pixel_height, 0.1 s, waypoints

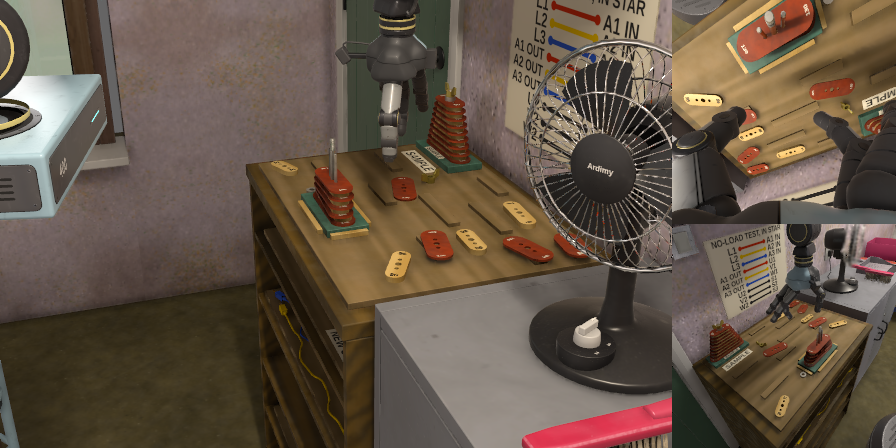R 97 474 1383, 1 100 3, 22 -3 97, 93, tips 0 -65 176, 30 124 157, 0 52 178, -30 125 157. Camera 642, -1 42 91, 100 1 0

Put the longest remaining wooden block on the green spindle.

R421145148502451500475t500512499i500500500m500485485r500499500
